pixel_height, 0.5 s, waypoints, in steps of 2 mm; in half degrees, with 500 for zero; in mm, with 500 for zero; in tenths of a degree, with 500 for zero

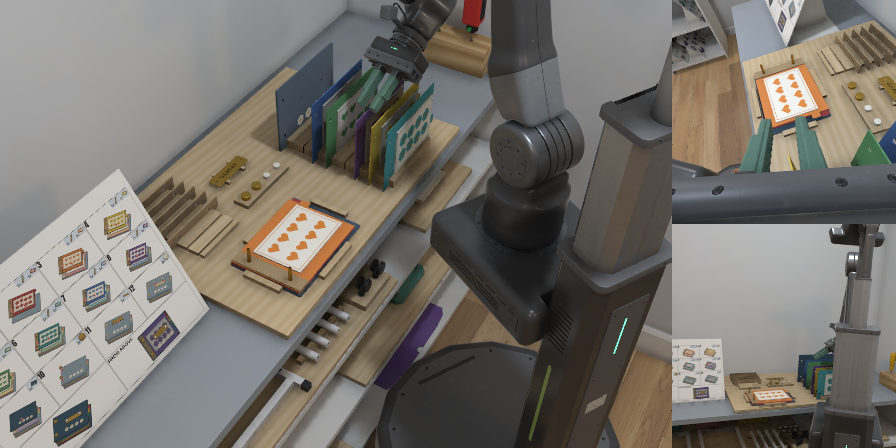R 58 939 1299, -53 55 -64, -72 10 68, 22. Base. Camera 1961, 0 69 72, 100 1 0

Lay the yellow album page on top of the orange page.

R389093501495477518500 B501500500
